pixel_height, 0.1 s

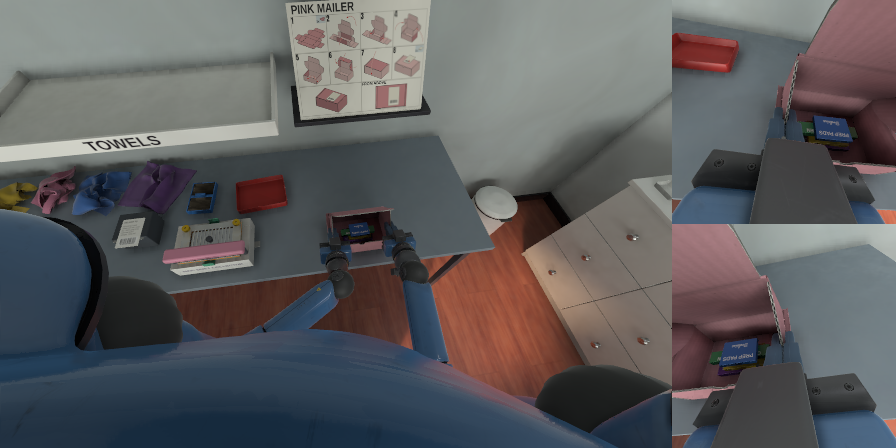R 184 752 424, -14 40 90, 99 -2 16, 6. L -12 751 397, -11 40 91, 99 2 11, 6. Base. Head 10 60. Camera 856, 0 87 50, 100 0 0

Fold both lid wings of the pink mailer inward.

R388226104500500500516 L331232104499500500494 B500500500 E500500
